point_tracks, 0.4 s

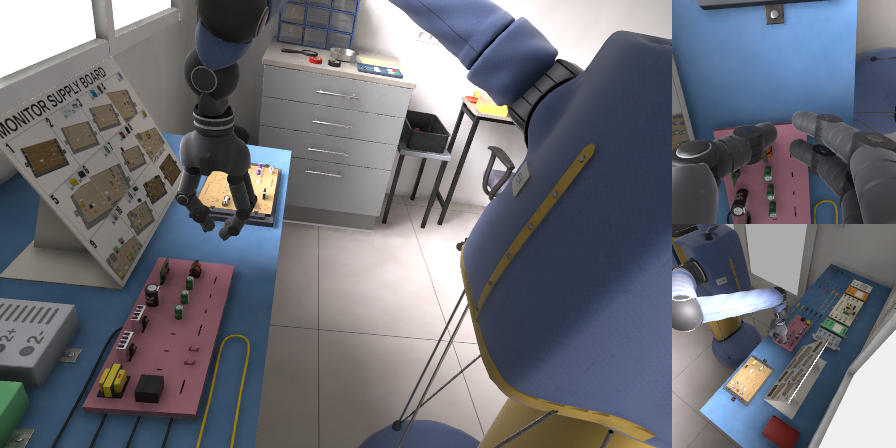R -210 -2 754, -13 81 57, 99 17 -2, 12, tips 0 -18 177, 15 17 178, -15 17 178. Camera 531, 17 -83 -53
0: (214.7, 161.5, 0.685)
1: (208.2, 220.3, 0.754)
2: (226.1, 223.4, 0.753)
3: (0.000, -0.018, 0.177)
4: (0.015, 0.017, 0.178)
5: (-0.015, 0.017, 0.178)

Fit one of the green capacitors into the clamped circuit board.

0: (190.7, 182.7, 0.618)
1: (188.8, 243.8, 0.691)
2: (200.4, 253.2, 0.674)
